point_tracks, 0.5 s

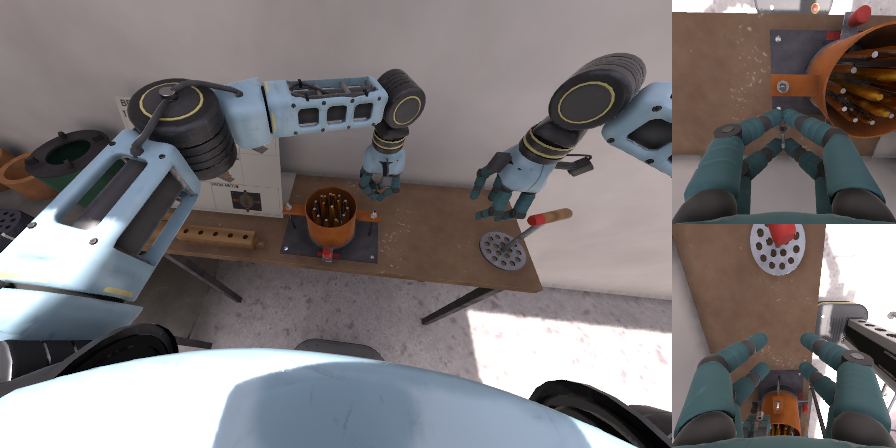R 308 -39 454, 0 53 85, -12 84 -53, 33, tips 19 -25 131, 19 25 131, -19 25 131, -19 -25 131. L 99 -82 547, 0 54 84, -99 -9 6, 0, tips 19 5 130, 19 -8 130, -19 -7 130, -19 6 130. Base. Head 7 57. Camera 1369, 0 -54 -84
0: (530.6, 157.6, 0.352)
1: (483.6, 193.5, 0.468)
2: (489.9, 214.5, 0.440)
3: (0.019, -0.025, 0.131)
4: (0.019, 0.025, 0.131)
5: (-0.019, 0.025, 0.131)
6: (-0.019, -0.025, 0.131)
10: (384.8, 149.4, 0.446)
11: (371.5, 189.1, 0.547)
12: (379.7, 189.8, 0.546)
13: (0.019, 0.005, 0.130)
14: (0.019, -0.008, 0.130)
15: (-0.019, -0.007, 0.130)
16: (-0.019, 0.006, 0.130)
base: (0.000, 0.000, 0.000)
head: (0.119, 1.002)

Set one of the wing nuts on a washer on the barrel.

0: (530.6, 157.6, 0.353)
1: (483.5, 193.4, 0.468)
2: (489.9, 214.5, 0.440)
5: (-0.019, 0.025, 0.132)
6: (-0.019, -0.025, 0.132)
10: (384.4, 164.8, 0.428)
11: (370.7, 202.8, 0.530)
12: (379.2, 203.5, 0.529)
13: (0.019, -0.021, 0.112)
14: (0.019, 0.031, 0.097)
15: (-0.019, 0.032, 0.097)
16: (-0.019, -0.033, 0.096)
